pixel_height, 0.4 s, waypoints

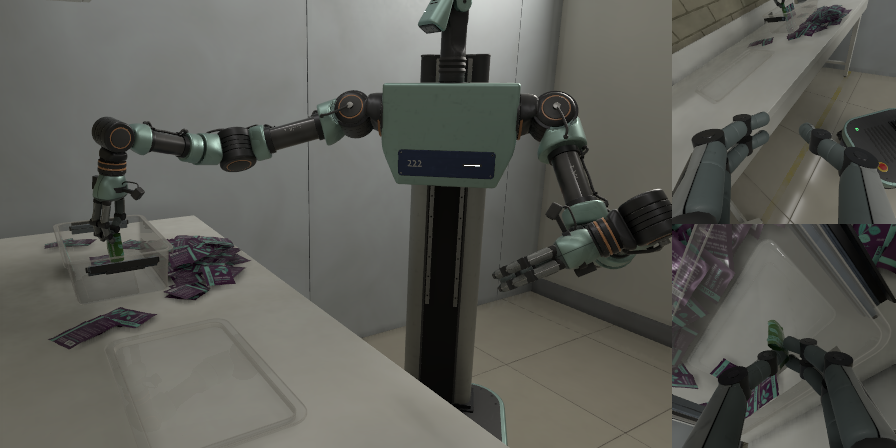R -524 345 1188, -16 99 4, -25 0 -97, 0, tips 0 -6 147, 12 7 147, -12 7 148. L 291 322 850, -83 51 23, 42 28 87, 32, tips 0 25 145, 12 -24 146, -12 -24 147. Camera 477, 0 26 97, 100 0 0

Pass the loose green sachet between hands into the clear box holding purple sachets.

R107257073500500501500t500513494i500490497m500489496 L506278154500500500499t500500500i500499500m500500499
